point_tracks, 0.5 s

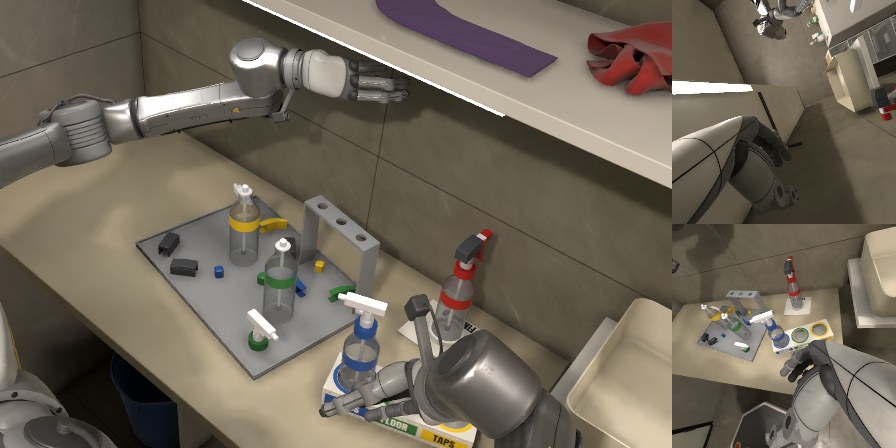R 15 210 840, -83 35 43, 48 7 88, 72, tips 11 7 134, 25 95 135, 7 95 135, -12 95 131. L 94 -227 1143, 94 -6 35, -35 -31 88, 36, tips 14 -25 134, 26 -77 135, 7 -77 135, -11 -44 71. Base. Camera 976, 10 -77 -63
0: (437.4, 371.9, 0.789)
1: (329.4, 403.7, 0.800)
2: (364.7, 392.0, 0.880)
3: (0.011, 0.007, 0.134)
4: (0.025, 0.095, 0.135)
5: (0.007, 0.095, 0.135)
6: (-0.012, 0.095, 0.131)
10: (323.7, 83.9, 1.102)
11: (385.8, 82.0, 1.168)
12: (400.1, 86.6, 1.119)
13: (0.014, -0.025, 0.134)
14: (0.026, -0.077, 0.135)
15: (0.007, -0.077, 0.135)
16: (-0.011, -0.044, 0.071)
base: (0.000, 0.000, 0.000)

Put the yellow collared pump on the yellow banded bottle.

0: (437.3, 371.8, 0.789)
1: (329.2, 403.6, 0.800)
2: (364.7, 391.9, 0.881)
4: (0.025, 0.095, 0.136)
10: (302.2, 71.1, 1.181)
11: (344.3, 95.3, 1.278)
12: (365.0, 89.6, 1.236)
13: (0.015, -0.025, 0.134)
16: (-0.011, -0.044, 0.070)
